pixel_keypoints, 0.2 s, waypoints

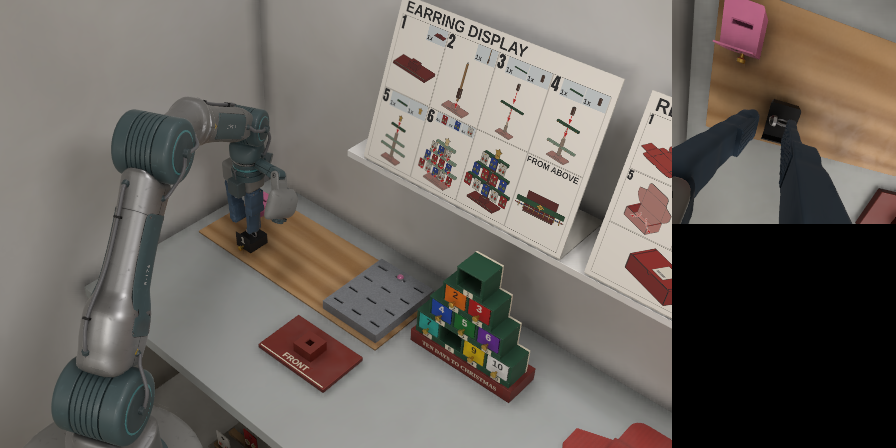R -178 2 1956, -1 78 62, 72 43 -54, 32. Base. Camera 1277, 0 -78 -62

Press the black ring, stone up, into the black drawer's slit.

R411432505406494504422509503 B500501500
